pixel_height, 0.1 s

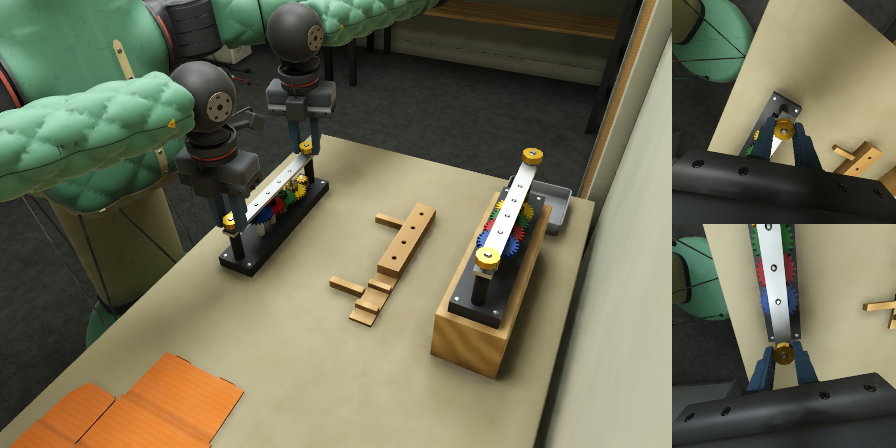R -185 507 594, 0 100 0, 93 0 -37, 25. L -77 506 794, 0 100 0, 98 0 -19, 25. Camera 606, -3 66 75, 100 5 0

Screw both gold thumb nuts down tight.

R230220099500499500510 L306146099500499500510
